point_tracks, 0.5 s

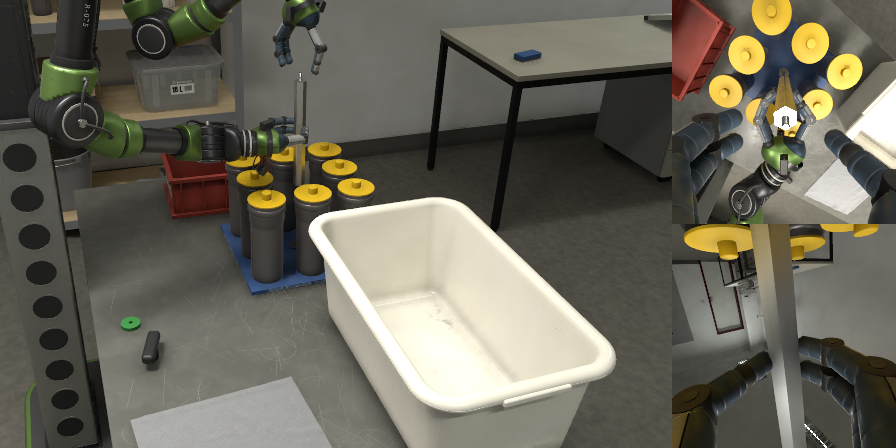R -89 -223 1766, 58 -33 75, -81 -33 48, 19, tips 0 -17 143, 12 18 145, -12 19 145. L -80 -360 1694, -4 86 50, 77 35 -53, 69, tips 0 44 145, 12 -43 146, -12 -42 147. Base. Camera 1038, 4 -86 -50
0: (263.7, 140.4, 1.676)
1: (303.5, 129.7, 1.757)
2: (290.5, 125.2, 1.775)
3: (0.000, -0.017, 0.143)
4: (0.012, 0.018, 0.145)
5: (-0.012, 0.019, 0.145)
10: (300.0, 8.0, 1.634)
11: (314.3, 66.7, 1.670)
12: (284.5, 57.5, 1.718)
13: (0.000, 0.044, 0.145)
14: (0.012, -0.043, 0.146)
15: (-0.012, -0.042, 0.147)
base: (0.000, 0.000, 0.000)

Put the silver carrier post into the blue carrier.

0: (262.3, 140.2, 1.675)
1: (299.7, 129.0, 1.759)
2: (291.6, 126.3, 1.770)
3: (0.000, 0.000, 0.136)
4: (0.012, 0.003, 0.139)
5: (-0.012, 0.002, 0.138)
10: (299.5, 28.0, 1.654)
11: (311.3, 84.8, 1.695)
12: (286.4, 76.6, 1.735)
13: (0.000, 0.034, 0.145)
14: (0.012, -0.035, 0.146)
15: (-0.012, -0.034, 0.146)
